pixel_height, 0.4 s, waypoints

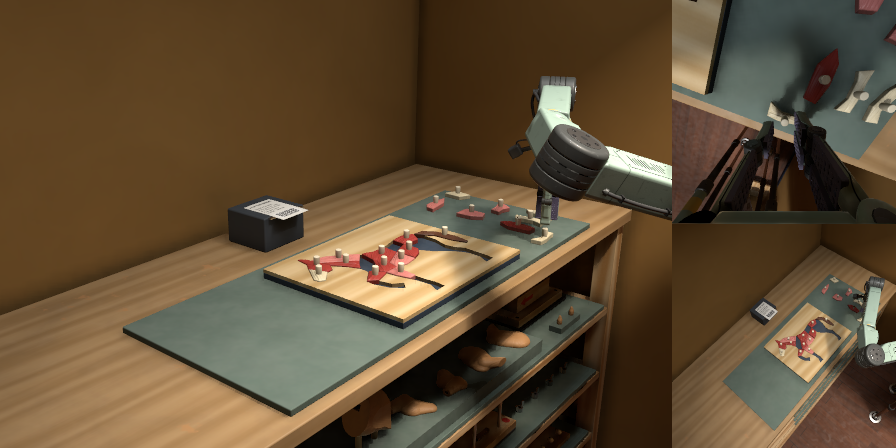R 429 544 1551, 0 100 -1, 31 1 95, 26. Base. Camera 617, 0 34 94, 100 0 0

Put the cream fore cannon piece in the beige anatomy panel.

R544224047500500500500 B500500500
